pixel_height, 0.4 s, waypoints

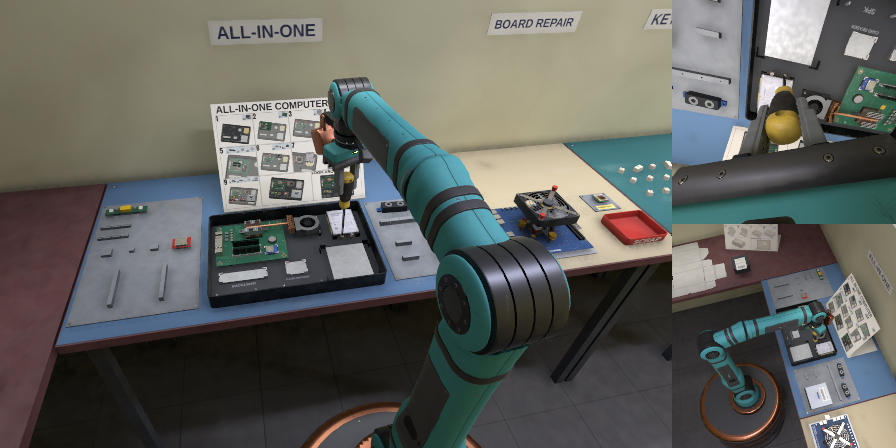R 44 607 848, 0 100 0, -80 0 -60, 31. Camera 786, 2 65 76, 100 -3 0

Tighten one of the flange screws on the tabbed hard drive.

R343186176500620500491
